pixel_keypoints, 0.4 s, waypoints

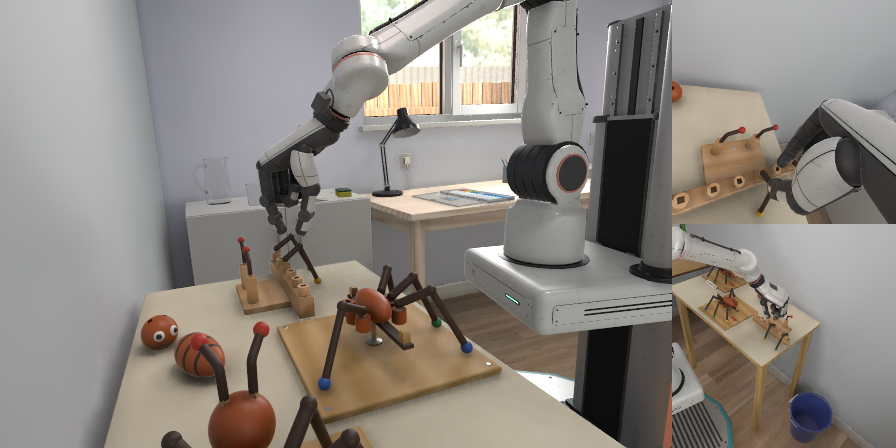R -82 1 747, 4 98 22, -91 -5 42, 8, tips 21 46 177, 22 87 178, 9 62 106, -14 57 94, -31 56 85. Base. Camera 992, -5 -98 -21

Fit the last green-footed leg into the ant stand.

R443403554452499547445495559t500500500i501500500m500500500r500500500l500500500
